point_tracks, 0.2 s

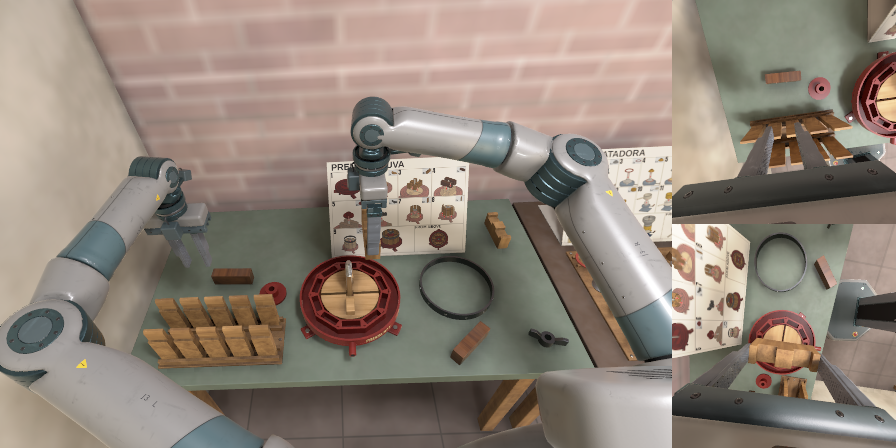R 75 9 824, 5 70 71, 3 71 -70, 115. L -334 88 899, 5 70 72, 100 -5 -3, 39. Base. Camera 925, -5 -70 -71
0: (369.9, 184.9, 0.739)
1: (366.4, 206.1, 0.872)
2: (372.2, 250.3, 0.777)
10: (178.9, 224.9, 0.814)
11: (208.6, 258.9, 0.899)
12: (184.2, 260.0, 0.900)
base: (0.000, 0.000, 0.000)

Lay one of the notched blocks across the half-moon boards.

0: (360.0, 213.8, 0.794)
1: (358.2, 231.0, 0.923)
2: (361.8, 271.7, 0.836)
10: (179.3, 224.7, 0.814)
11: (208.9, 258.7, 0.899)
12: (184.5, 259.8, 0.900)
